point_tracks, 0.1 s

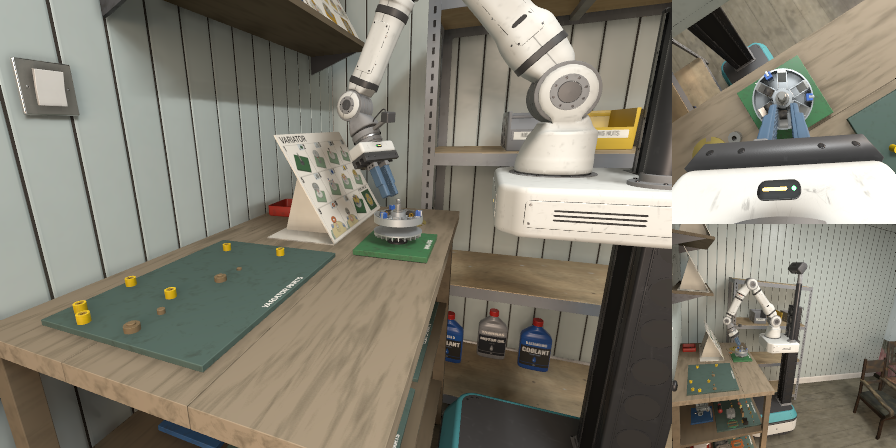R 124 -76 831, 35 93 -14, -76 19 -62, 17. Base. Camera 1117, -2 -97 -26
0: (369.3, 144.7, 0.848)
1: (393.0, 189.5, 0.843)
2: (382.3, 191.6, 0.819)
base: (0.000, 0.000, 0.000)

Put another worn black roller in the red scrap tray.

0: (370.5, 149.2, 0.854)
1: (394.2, 193.7, 0.846)
2: (383.2, 195.9, 0.824)
